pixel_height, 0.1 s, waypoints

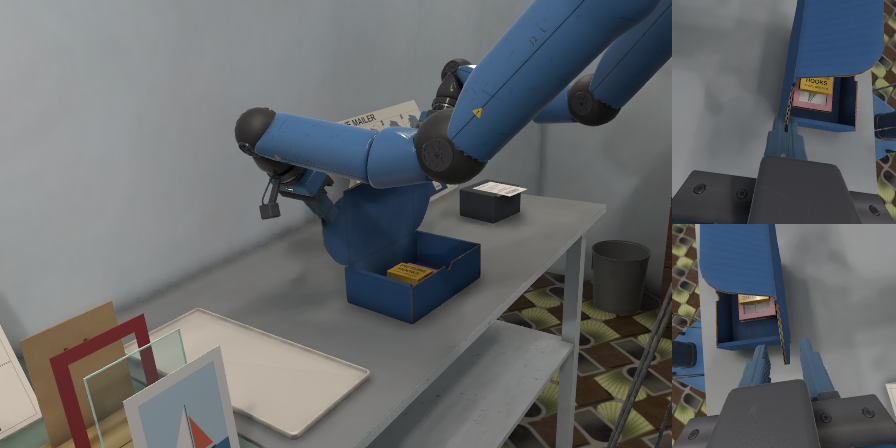R 173 328 1266, -40 79 -47, -76 0 65, 36. L -40 341 1032, 42 79 45, 73 0 -68, 2. Base. Camera 535, -3 33 94, 100 8 0

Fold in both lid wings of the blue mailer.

R424173194500500500500 L327213194500500499498 B499500500
